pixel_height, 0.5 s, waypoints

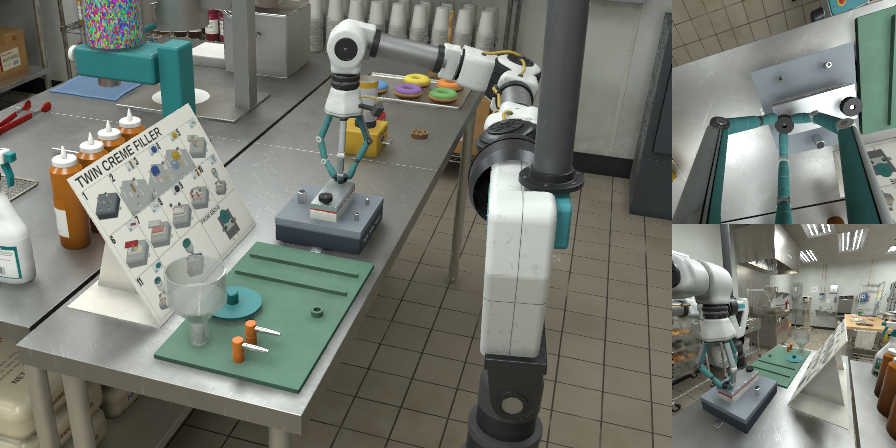R 30 700 1578, -1 100 0, -90 -1 -44, 23, tips 0 -17 199, 15 11 198, -17 9 199. Base. Camera 808, 1 46 89, 100 -2 0

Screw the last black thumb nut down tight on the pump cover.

R341176107499529500507t500496500i503502500m496501500 B500500500
